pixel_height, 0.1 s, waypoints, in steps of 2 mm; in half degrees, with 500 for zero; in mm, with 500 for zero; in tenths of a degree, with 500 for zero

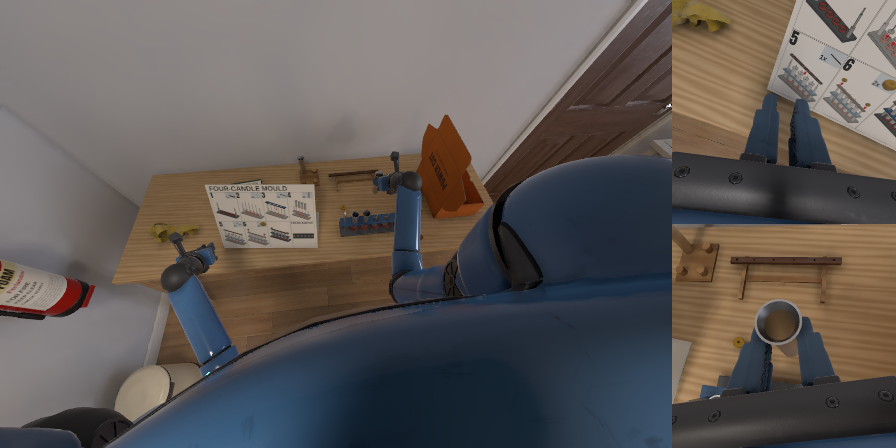R 176 703 602, -23 71 67, 94 -1 34, 27. L -449 726 313, -21 71 67, 96 0 30, 16. Base. Camera 1739, 0 87 49, 100 0 0

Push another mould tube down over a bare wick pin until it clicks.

R382185526500502500473 L207247506500500500500 B501500500
